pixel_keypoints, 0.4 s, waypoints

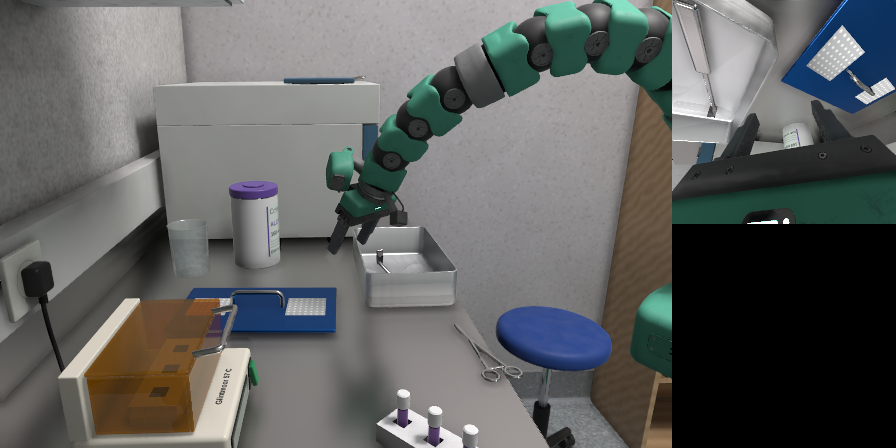R 25 35 993, -34 75 56, -70 20 -69, 74. Camera 438, -1 -96 -29

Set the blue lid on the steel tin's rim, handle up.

R508458486493521487466544459
